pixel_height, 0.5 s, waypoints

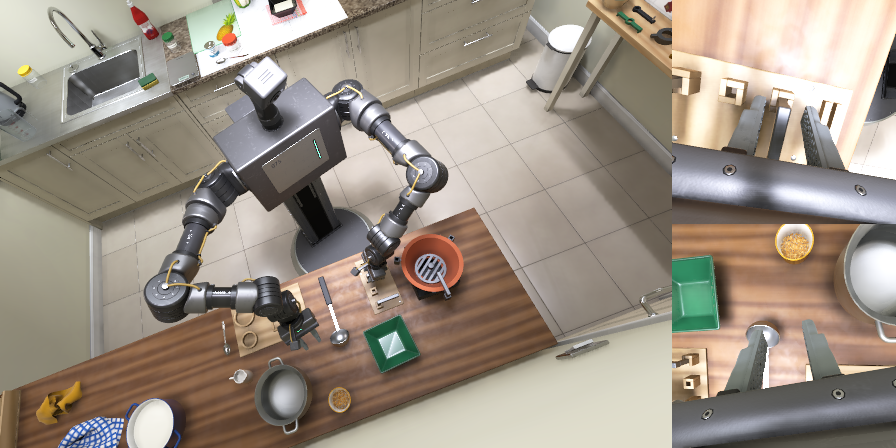R -280 1110 116, 21 91 -37, -86 -1 -51, 36. L -105 1277 373, -26 96 -9, -33 0 95, 36. Base. Camera 1348, -16 89 42, 98 18 0

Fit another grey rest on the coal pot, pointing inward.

R310341239 L368274071500500500464 B500500500
